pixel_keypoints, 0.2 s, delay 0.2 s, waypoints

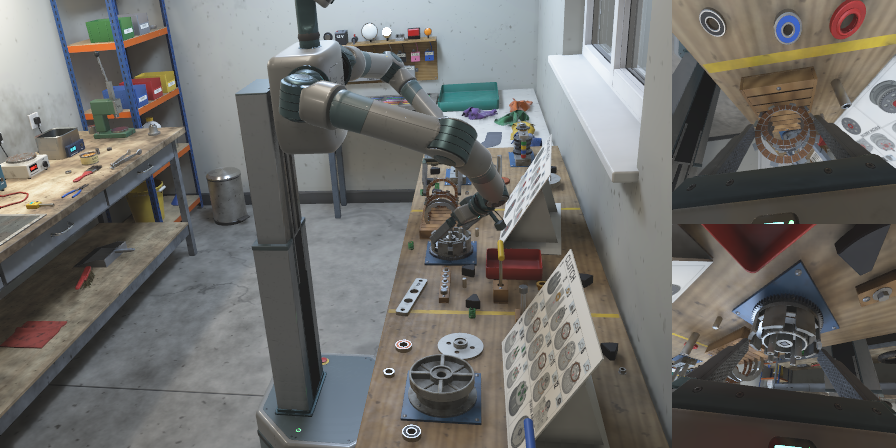R 363 26 2052, -34 45 83, -82 30 -49, 128. L 380 -116 2316, -7 94 -35, 98 0 -21, 110. Base. Camera 953, -10 -91 -40

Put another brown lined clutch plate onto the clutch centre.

R632485501629500501595521500 L605402498621447499587448498 B500500500
